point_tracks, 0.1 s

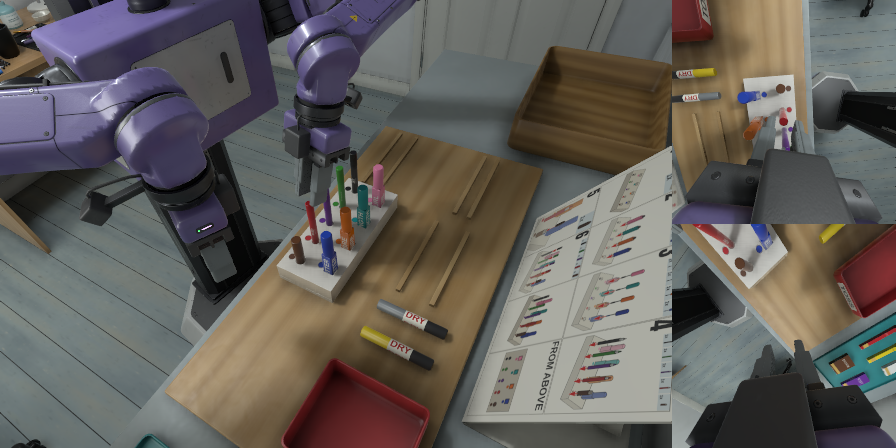R -152 46 526, 6 66 75, 52 62 -59, 30. L -40 -51 649, -11 79 61, -69 -50 52, 25. Base. Camera 610, -7 -66 -74
0: (185.5, 191.3, 0.437)
1: (210.3, 246.0, 0.541)
2: (223.7, 272.0, 0.511)
10: (316.6, 119.6, 0.576)
11: (300.9, 184.3, 0.661)
12: (319.6, 197.3, 0.637)
base: (0.000, 0.000, 0.000)

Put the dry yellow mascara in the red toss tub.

0: (255.7, 222.9, 0.453)
1: (272.7, 268.4, 0.559)
2: (277.3, 299.0, 0.526)
10: (317.5, 113.3, 0.570)
11: (301.4, 179.4, 0.655)
12: (320.3, 192.4, 0.631)
